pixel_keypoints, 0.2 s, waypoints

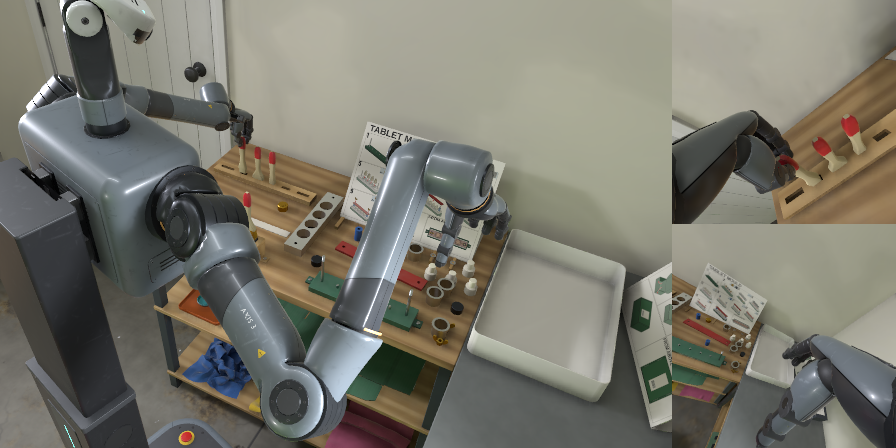R 203 27 939, -7 76 65, 66 -45 60, 96, tips 17 -13 122, 29 106 123, 6 107 125, -18 107 121. L -294 -262 1841, -6 76 65, -45 56 -69, 6, tips 17 -34 123, 24 -57 124, 6 -56 124, -13 -40 64. Base. Camera 1161, 7 -76 -65

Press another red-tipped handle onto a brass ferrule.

R641434499 L404315478405368483408364479t506462479i498522490m500520488r500500498
